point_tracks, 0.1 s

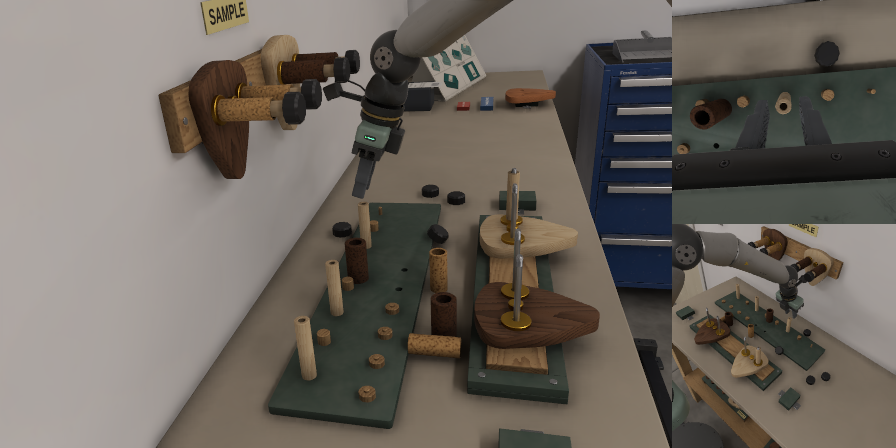R 44 -65 967, -21 85 48, 25 -43 87, 31. Base. Camera 482, -9 -90 -42
0: (377.9, 119.2, 0.909)
1: (357.6, 190.6, 0.945)
2: (364.0, 179.6, 0.989)
base: (0.000, 0.000, 0.000)

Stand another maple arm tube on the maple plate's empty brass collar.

0: (378.2, 119.9, 0.910)
1: (357.8, 191.2, 0.945)
2: (364.2, 180.2, 0.990)
